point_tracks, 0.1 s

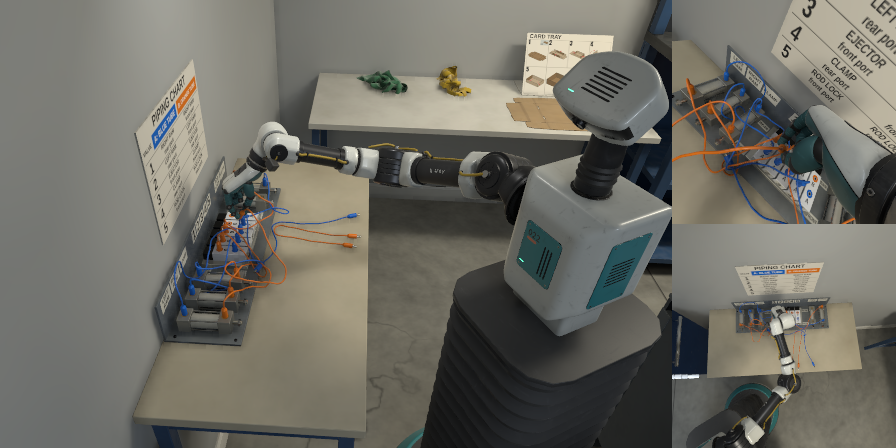R -253 -28 1369, 2 86 52, -97 14 -19, 0, tips 4 39 122, 17 57 125, 7 45 63, -11 43 56, -22 41 51. Base. Camera 1864, 2 -79 -61
0: (234.8, 171.8, 1.307)
1: (244.0, 212.1, 1.371)
2: (236.4, 213.2, 1.367)
3: (0.004, 0.039, 0.122)
4: (0.017, 0.057, 0.125)
5: (0.007, 0.045, 0.063)
6: (-0.011, 0.043, 0.056)
7: (-0.022, 0.041, 0.051)
base: (0.000, 0.000, 0.000)

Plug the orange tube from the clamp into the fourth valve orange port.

0: (233.8, 164.3, 1.321)
1: (243.7, 207.6, 1.367)
2: (236.1, 208.7, 1.362)
3: (0.018, 0.060, 0.114)
4: (0.020, 0.036, 0.115)
6: (-0.010, 0.042, 0.056)
7: (-0.021, 0.041, 0.052)
